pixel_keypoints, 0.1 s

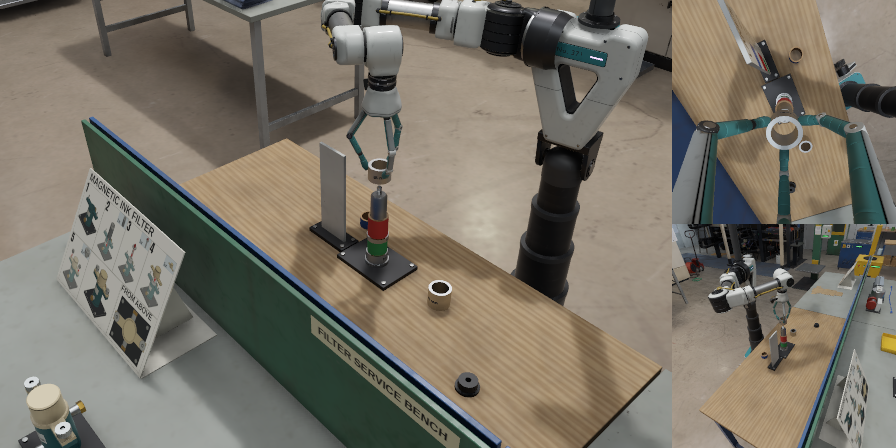R 99 -129 1593, 1 80 60, 98 11 -16, 46, tips 0 -28 198, 26 15 198, -26 15 198. Base. Camera 1968, -1 -80 -60

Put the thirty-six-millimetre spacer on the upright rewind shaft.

R543371517531437516553440517t500522494i468482488m531482488 B500500500
